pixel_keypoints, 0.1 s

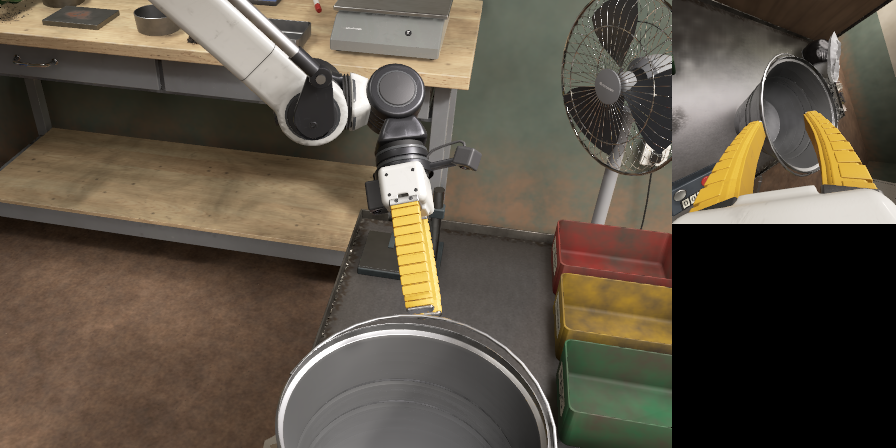R 102 99 806, 12 96 -24, -25 -21 -95, 60. Camera 835, 1 -82 -57

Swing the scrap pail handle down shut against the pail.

R573491507591643507586637512
